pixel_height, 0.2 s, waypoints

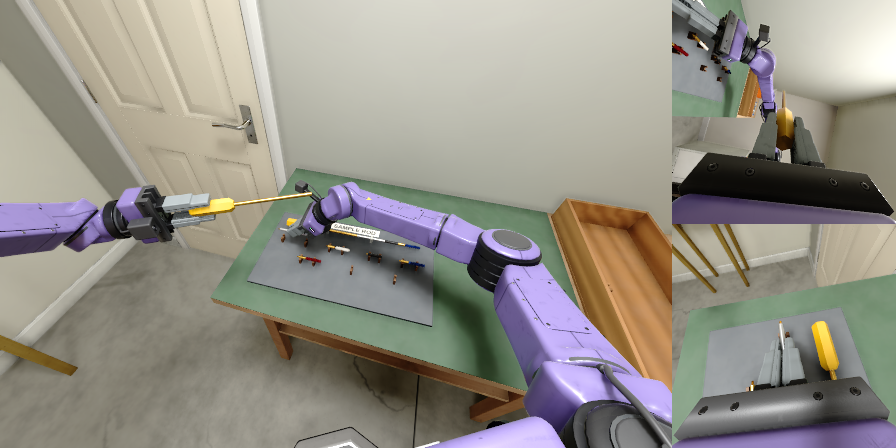R -120 574 511, -68 71 18, 26 0 97, 6. L -241 344 362, 98 0 21, -1 -100 7, 22. Base. Head -12 47. Camera 639, 0 73 68, 100 0 0

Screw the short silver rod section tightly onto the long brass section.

R300218129503495499494 L205207296500500500478 B500500500
